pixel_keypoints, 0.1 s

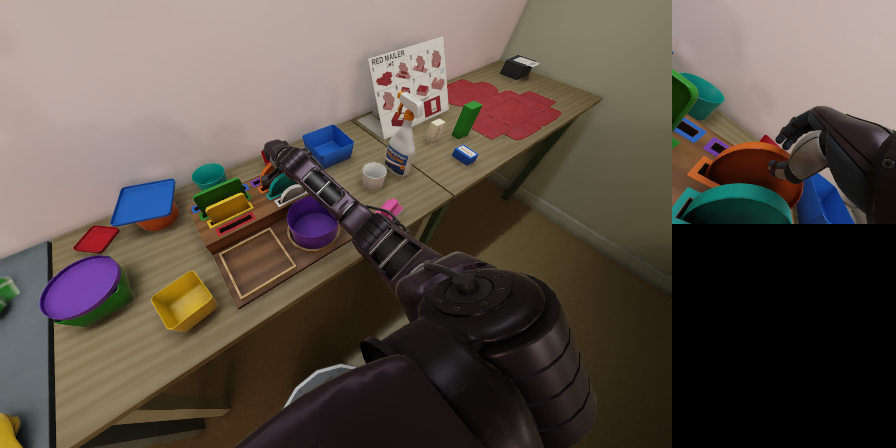R -191 -188 745, -25 19 95, -45 -89 6, 24, tips 13 21 104, 19 57 105, 5 57 105, -8 34 54, -18 34 49. Base. Head -36 53. Camera 628, 0 -60 -80

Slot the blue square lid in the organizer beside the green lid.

R437370474439409478434395478t500500500i500500500m500500500r500499501l501500501
